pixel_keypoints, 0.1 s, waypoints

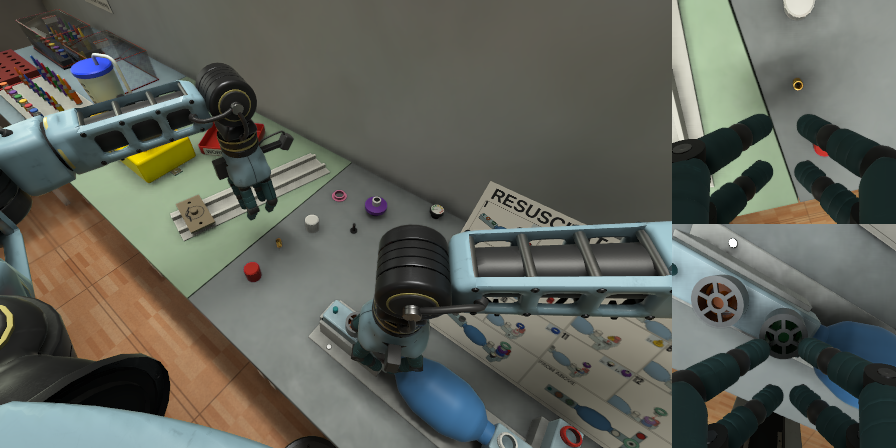R 69 185 469, -1 64 77, 99 13 -10, 17, tips 18 -17 131, 19 17 131, -19 12 131, -19 -8 131. L -152 -37 619, 0 64 77, 56 64 -53, 15, tips 19 16 131, 19 -15 131, -19 -16 131, -19 16 131. Base. Camera 585, 0 -64 -77

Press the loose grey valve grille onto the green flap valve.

R559639499536687498557692500t500503500i500496500m500497500r500504500 L406394500424480497415460502i500500500m500500500r500500500 B500500500
